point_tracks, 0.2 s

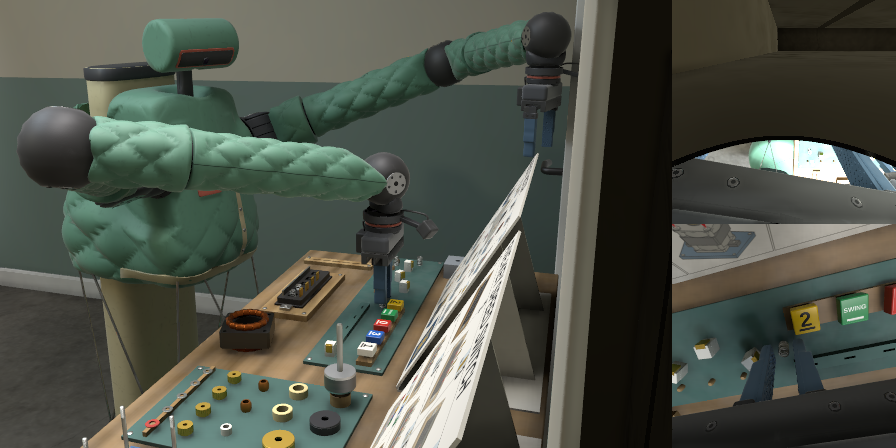R 83 124 1212, 2 96 29, -33 28 -90, 21. L 399 -155 1353, 1 96 29, -53 25 -81, 110. Camera 491, -1 -96 -29
0: (382.1, 228.6, 1.178)
1: (384.8, 289.3, 1.231)
2: (378.7, 297.9, 1.194)
10: (542.0, 82.5, 1.319)
11: (527.5, 149.8, 1.301)
12: (546.9, 139.3, 1.406)

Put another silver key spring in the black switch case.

0: (381.8, 228.9, 1.178)
1: (383.7, 290.7, 1.226)
2: (379.4, 296.8, 1.200)
10: (542.0, 82.6, 1.319)
11: (527.5, 149.9, 1.301)
12: (546.9, 139.3, 1.406)
